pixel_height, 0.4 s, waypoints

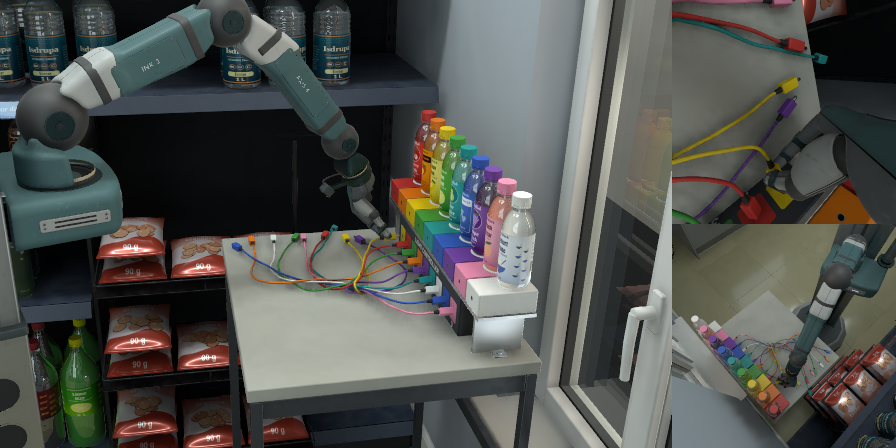R 115 709 1620, 63 70 -33, -16 53 83, 2, tips 17 35 124, 16 57 126, 7 45 63. Base. Camera 752, 1 39 92, 100 -1 0

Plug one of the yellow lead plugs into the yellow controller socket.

R388231044502504500498t503511497i502490497m500500500 B500500500
